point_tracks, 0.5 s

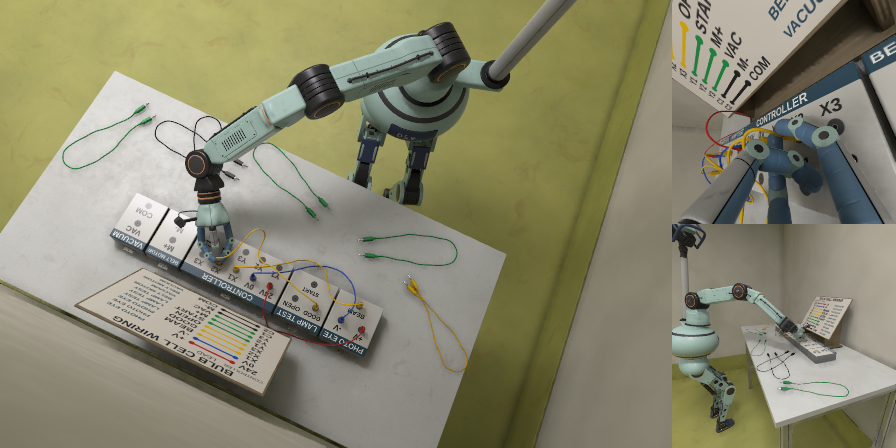R -311 89 1466, 9 98 20, -17 -18 97, 17, tips 0 27 99, 8 -7 143, -9 -7 144. Base. Camera 1531, 11 -30 -95
0: (210.6, 212.4, 1.442)
1: (216.5, 258.7, 1.448)
2: (217.1, 255.3, 1.484)
3: (0.000, 0.027, 0.099)
4: (0.008, -0.007, 0.143)
5: (-0.009, -0.007, 0.144)
base: (0.000, 0.000, 0.000)

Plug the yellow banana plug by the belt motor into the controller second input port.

0: (209.7, 211.1, 1.425)
1: (216.0, 257.2, 1.440)
2: (216.3, 255.1, 1.461)
3: (0.000, 0.028, 0.101)
4: (0.002, -0.001, 0.143)
5: (0.001, -0.001, 0.141)
